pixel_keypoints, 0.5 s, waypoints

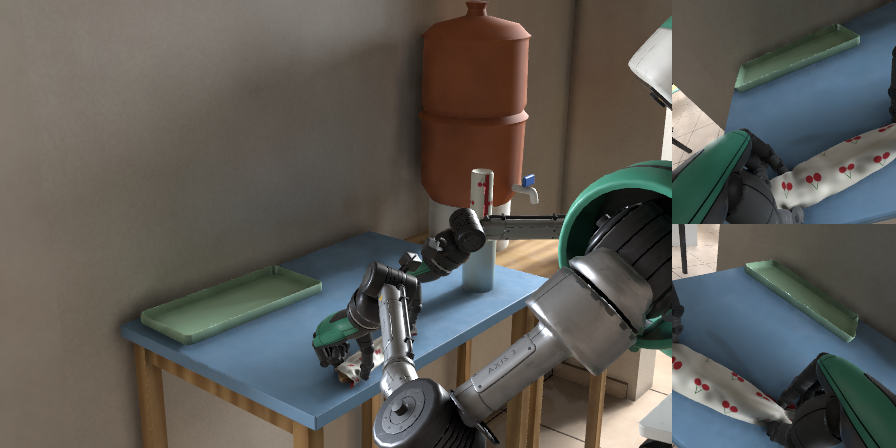R 107 187 1517, -10 99 13, -85 -15 51, 6, tips 15 29 125, 16 57 127, 6 44 74, -10 40 66, -22 39 60. L 22 232 1383, 14 86 49, 85 15 -51, 22, tips 14 -19 125, 15 -69 126, 7 -43 67, -10 -40 60, -21 -40 54. Base. Camera 665, -1 -95 -31

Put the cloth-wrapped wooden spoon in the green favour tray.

R566544497563645498553641496t501512497i502487496m500500494r500500495l501500497 L501608497519701500504696494t502488498i501513497m500499497r500499498l500499498
